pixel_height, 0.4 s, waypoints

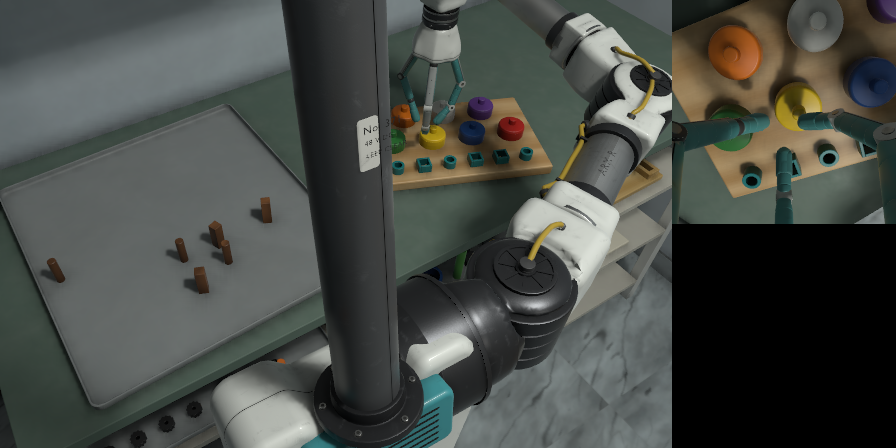R 169 757 951, -1 100 -4, 76 -2 -65, 30, tips 0 -22 199, 18 11 199, -18 11 200. Base. Camera 836, 0 74 67, 100 0 0

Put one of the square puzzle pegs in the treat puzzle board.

R353145093501497500501t500499500i501500500m499500500 B500500500
